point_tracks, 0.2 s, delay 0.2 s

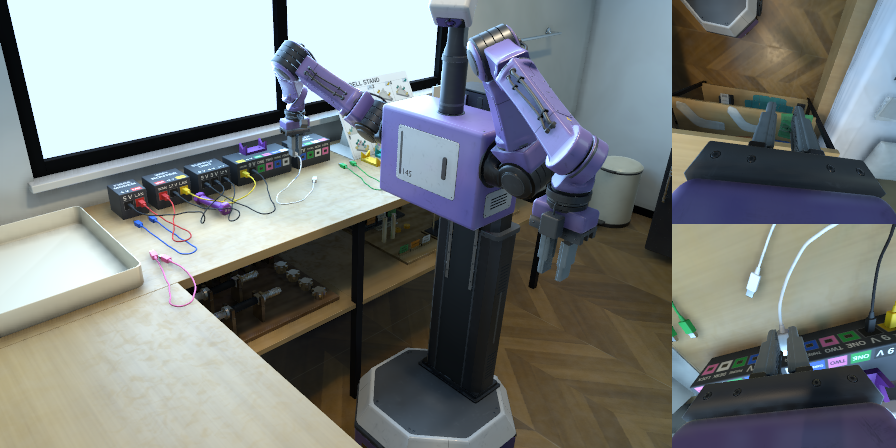R -145 -255 2075, -3 88 48, -83 25 -50, 15. L 378 77 1020, 0 89 45, 63 35 -69, 24. Base. Camera 801, 0 -89 -45
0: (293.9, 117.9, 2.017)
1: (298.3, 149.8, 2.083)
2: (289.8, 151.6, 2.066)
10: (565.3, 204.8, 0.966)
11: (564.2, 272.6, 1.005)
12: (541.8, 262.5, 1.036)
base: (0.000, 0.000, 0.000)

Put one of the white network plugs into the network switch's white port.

0: (293.9, 124.0, 2.037)
1: (296.3, 155.6, 2.100)
2: (291.8, 156.9, 2.088)
10: (565.0, 204.7, 0.967)
11: (564.1, 272.5, 1.006)
12: (541.6, 262.3, 1.036)
